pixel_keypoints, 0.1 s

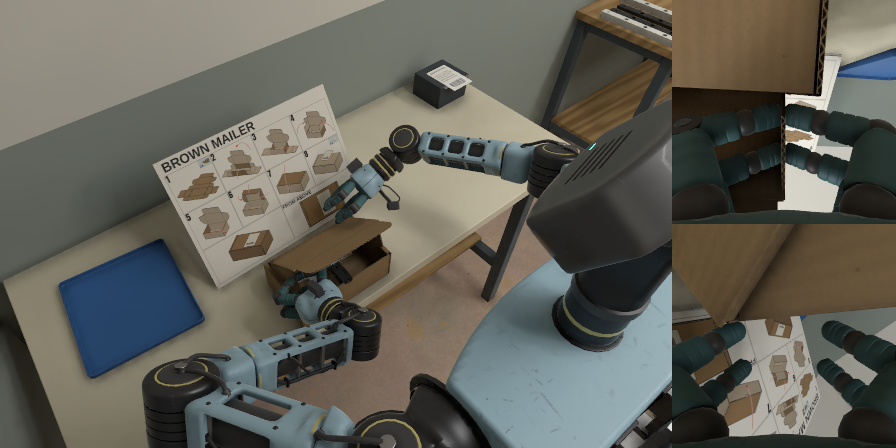R -11 -23 1099, -74 66 11, -1 16 -99, 56, tips 19 -36 119, 19 36 119, -19 36 119, -19 -36 119. L -85 115 985, -57 -28 77, -77 52 -37, 0, tips 19 6 107, 19 -7 107, -19 -7 108, -19 6 108. Base. Camera 1720, -2 -66 -75

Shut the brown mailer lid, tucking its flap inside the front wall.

R533436501492487503492495497t500500500i500501500m500500500r500500500 L489624501452590500460582500t500491494i500514487m500516485r500485485 B500500500
